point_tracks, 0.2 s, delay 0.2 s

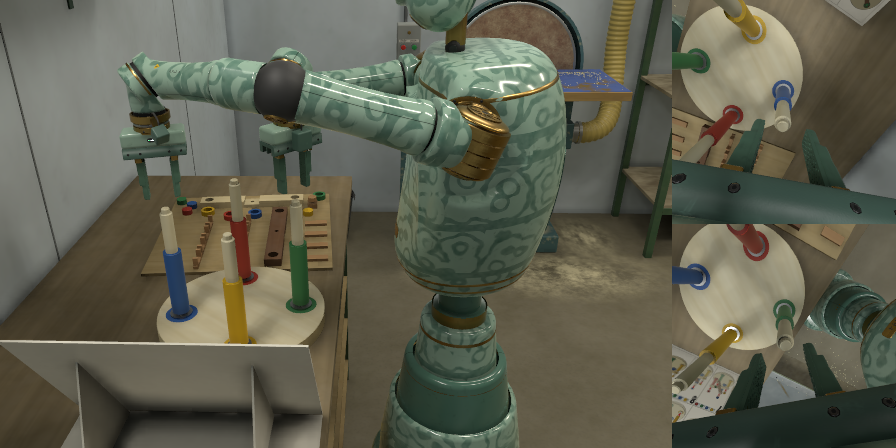R -81 -78 1189, 3 89 45, 76 -31 57, 44. L -327 -63 1162, 2 90 43, -98 11 -18, 44. Base. Camera 769, -2 -89 -45
0: (289.1, 121.7, 1.135)
1: (279.2, 186.7, 1.170)
2: (306.0, 177.8, 1.207)
10: (151.2, 127.9, 1.110)
11: (143.4, 191.4, 1.156)
12: (178.4, 187.9, 1.168)
base: (0.000, 0.000, 0.000)

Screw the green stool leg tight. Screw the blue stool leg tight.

0: (289.5, 121.3, 1.136)
1: (279.6, 186.2, 1.172)
2: (306.3, 177.4, 1.208)
10: (151.8, 127.3, 1.111)
11: (143.8, 190.9, 1.157)
12: (178.9, 187.4, 1.169)
base: (0.001, 0.009, -0.026)
